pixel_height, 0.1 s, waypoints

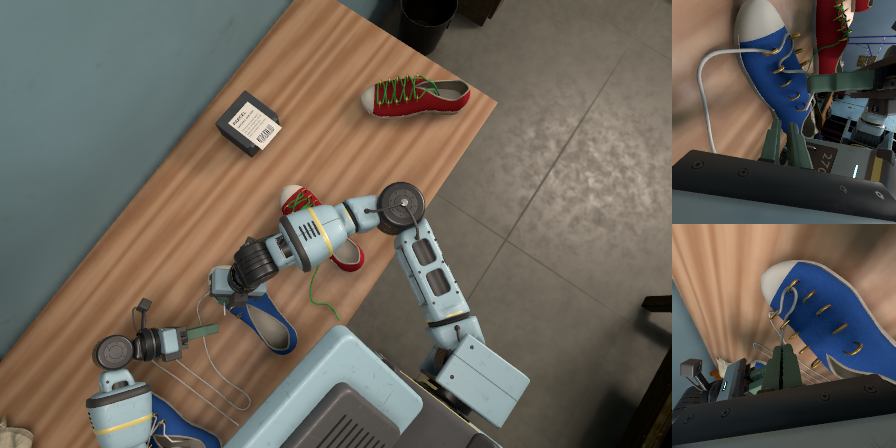R -244 1067 27, -47 83 -30, 87 49 -3, 2. L -275 1081 -41, 81 55 20, 56 -83 2, 10. Base. Camera 1175, 1 98 19, 100 -1 0

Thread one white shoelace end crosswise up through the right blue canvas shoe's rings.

R226293108496503502499 L209322091513507509500 B500500500
